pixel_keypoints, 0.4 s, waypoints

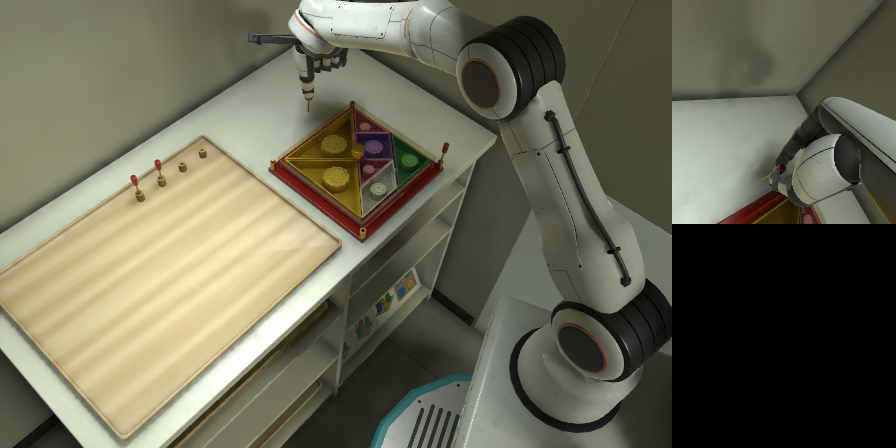R -57 -291 1341, -6 59 80, 5 -80 60, 0, tips 21 52 176, 23 80 178, 9 64 89, -14 61 80, -31 59 72. Base. Camera 1044, 4 -58 -81

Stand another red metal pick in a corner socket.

R514209525510283522511272524t502510498i502490497m500500500r500500500l501499500 B500500500
